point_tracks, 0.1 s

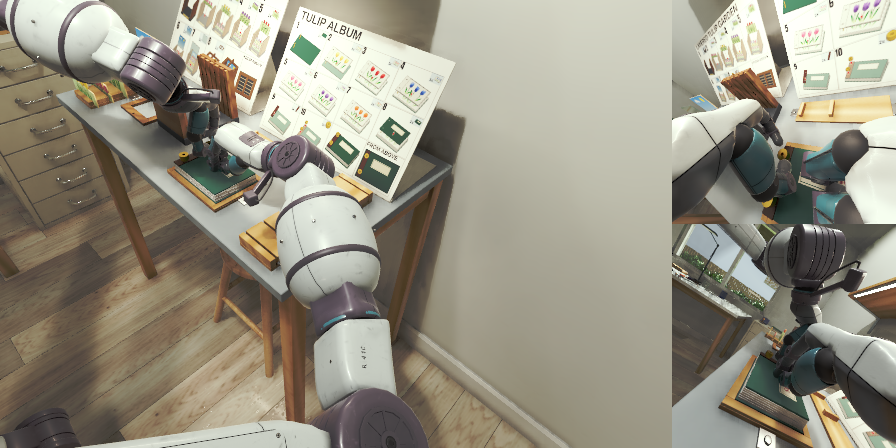R -237 -120 875, -47 29 84, -56 -83 -2, 0, tips 23 62 150, 35 69 156, 9 67 156. L -290 -177 937, -5 72 69, -7 69 -72, 15, tips 24 -33 133, 26 -83 135, 8 -54 93. Base. Camera 578, 6 -72 -69
0: (238.1, 140.3, 0.775)
1: (225.4, 170.2, 0.875)
2: (220.1, 162.3, 0.875)
3: (0.023, 0.062, 0.150)
4: (0.035, 0.069, 0.156)
5: (0.009, 0.067, 0.156)
10: (197.6, 95.6, 0.854)
11: (204.9, 149.3, 0.924)
12: (209.4, 140.7, 0.950)
13: (0.024, -0.033, 0.133)
14: (0.026, -0.083, 0.135)
15: (0.008, -0.054, 0.093)
base: (0.000, 0.000, 0.000)

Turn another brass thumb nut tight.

0: (238.2, 142.8, 0.780)
1: (225.7, 172.6, 0.881)
2: (220.4, 164.8, 0.880)
3: (0.021, 0.058, 0.152)
4: (0.033, 0.061, 0.153)
5: (0.009, 0.062, 0.153)
10: (197.9, 95.7, 0.855)
11: (205.5, 148.8, 0.927)
12: (209.3, 141.5, 0.949)
13: (0.024, -0.038, 0.133)
14: (0.027, -0.078, 0.135)
15: (0.008, -0.054, 0.094)
